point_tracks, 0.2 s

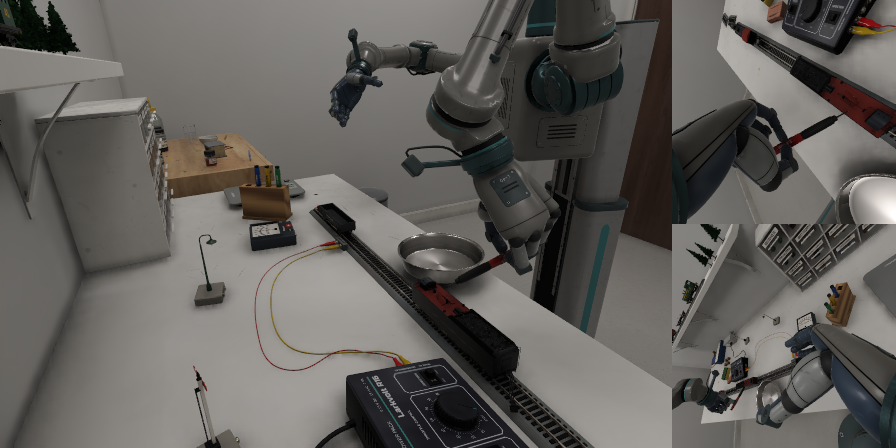R 48 -286 902, 35 52 -78, -81 58 3, 93, tips 15 -10 122, 21 103 119, 4 105 123, -13 105 119, -28 101 98. L 241 46 549, 33 64 70, -32 -62 72, 0, tips 20 -36 104, 22 -56 103, 7 -32 69, -8 -28 65, -17 -31 57. Camera 364, -5 -92 -38
0: (337.4, 84.3, 0.995)
1: (376.2, 82.5, 0.900)
2: (335.8, 112.0, 0.903)
3: (0.015, -0.010, 0.122)
4: (0.021, 0.103, 0.119)
5: (0.004, 0.105, 0.123)
6: (-0.013, 0.105, 0.119)
7: (-0.028, 0.101, 0.098)
10: (507.1, 196.7, 0.465)
11: (504.9, 251.3, 0.556)
12: (514.1, 261.1, 0.541)
13: (0.020, -0.036, 0.104)
14: (0.022, -0.056, 0.103)
15: (0.007, -0.032, 0.069)
16: (-0.008, -0.028, 0.065)
17: (-0.017, -0.031, 0.057)

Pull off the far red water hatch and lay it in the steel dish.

0: (337.5, 84.2, 0.995)
1: (376.3, 82.5, 0.900)
2: (335.8, 111.9, 0.903)
10: (507.0, 198.1, 0.466)
11: (504.6, 252.5, 0.557)
12: (514.0, 262.5, 0.542)
13: (0.019, -0.040, 0.101)
14: (0.021, -0.049, 0.099)
16: (-0.008, -0.028, 0.063)
17: (-0.016, -0.031, 0.058)
